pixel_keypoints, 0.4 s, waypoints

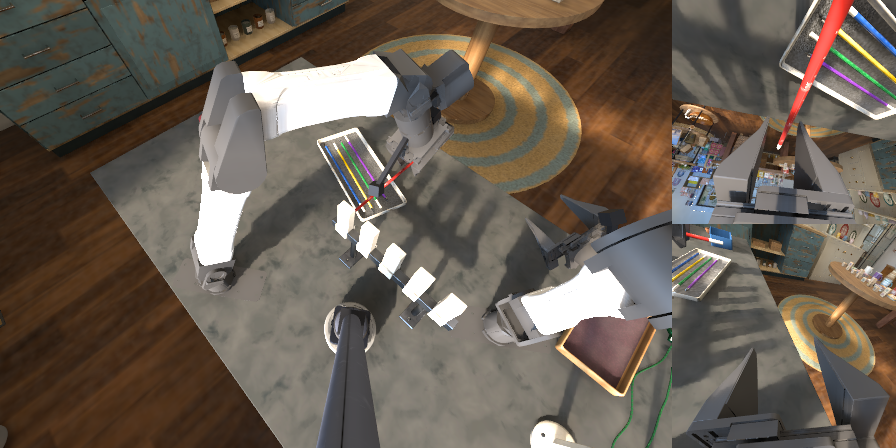R 430 -26 590, -27 -62 74, 77 -60 -22, 75. L 159 -124 634, 38 15 91, -68 -63 38, 37. Camera 627, 0 -48 -88

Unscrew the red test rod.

R765540500 L534370595563413527581411485
